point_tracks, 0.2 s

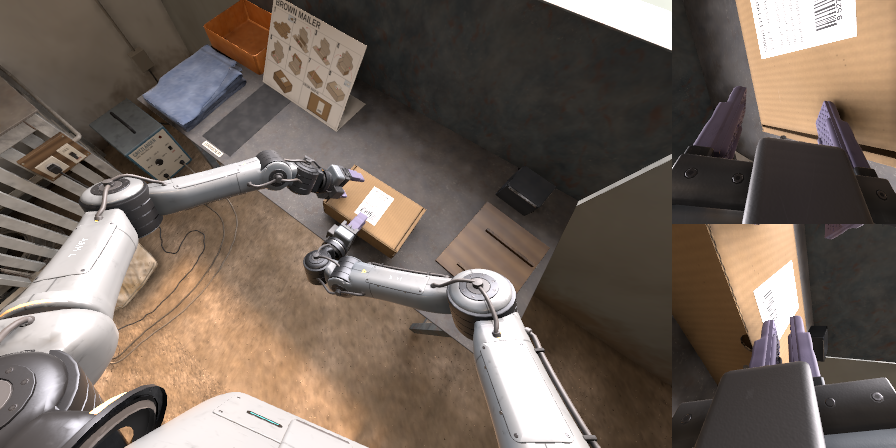R 74 -12 767, 56 -58 59, 20 -59 -78, 13. L 46 -119 801, 64 -2 77, -64 54 55, 70. Base. Camera 1625, 0 -36 -93
0: (337.4, 244.3, 0.697)
1: (358.3, 222.3, 0.780)
2: (361.4, 215.6, 0.754)
10: (324.1, 180.7, 0.708)
11: (340.4, 193.4, 0.825)
12: (359.9, 175.6, 0.776)
base: (0.000, 0.000, 0.000)

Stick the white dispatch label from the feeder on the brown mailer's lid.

0: (334.7, 246.4, 0.680)
1: (356.4, 223.7, 0.764)
2: (359.5, 216.9, 0.738)
10: (324.1, 181.8, 0.712)
11: (340.2, 194.3, 0.830)
12: (359.9, 176.4, 0.780)
